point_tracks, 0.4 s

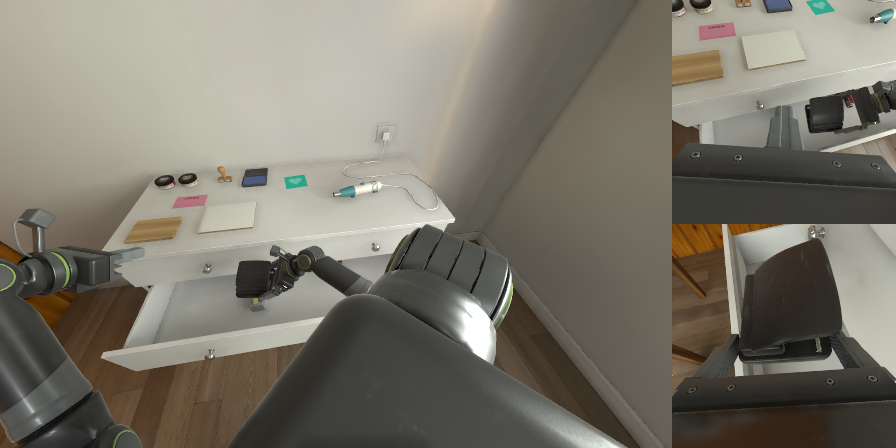R -234 195 761, -77 45 46, 1 -71 71, 105. L -438 63 490, 13 -9 99, 99 12 -11, 0. Camera 963, 0 -70 -71
0: (290.0, 268.0, 0.706)
1: (261.6, 297.8, 0.717)
2: (270.1, 265.1, 0.805)
10: (61.9, 267.9, 0.372)
11: (138.9, 252.6, 0.489)
12: (130.8, 251.3, 0.492)

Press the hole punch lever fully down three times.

0: (311.1, 270.1, 0.774)
1: (285.3, 296.5, 0.786)
2: (289.4, 268.7, 0.867)
10: (61.9, 268.0, 0.372)
11: (138.9, 252.6, 0.489)
12: (130.8, 251.3, 0.491)
